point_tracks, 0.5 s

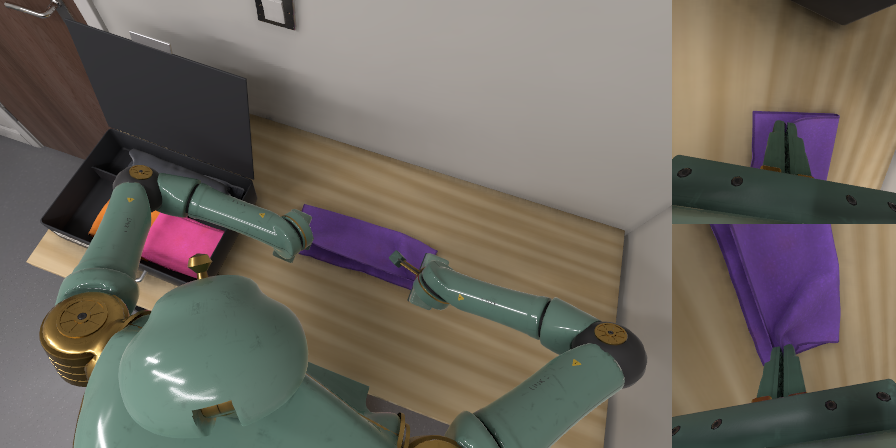R 198 128 1048, 3 6 100, 37 -93 5, 3. L -99 30 1084, -4 4 100, 40 -92 5, 2. Base. Camera 1838, 2 -41 -91
0: (429.0, 280.9, 0.928)
1: (418.2, 282.1, 1.047)
2: (421.7, 273.1, 1.048)
10: (291.1, 234.7, 0.964)
11: (295.8, 231.2, 1.084)
12: (292.1, 239.6, 1.083)
base: (0.000, 0.000, 0.000)

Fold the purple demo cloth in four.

0: (425.9, 289.4, 0.933)
1: (416.0, 287.6, 1.052)
2: (419.1, 279.6, 1.053)
10: (288.0, 243.6, 0.969)
11: (293.7, 238.1, 1.089)
12: (290.4, 245.6, 1.089)
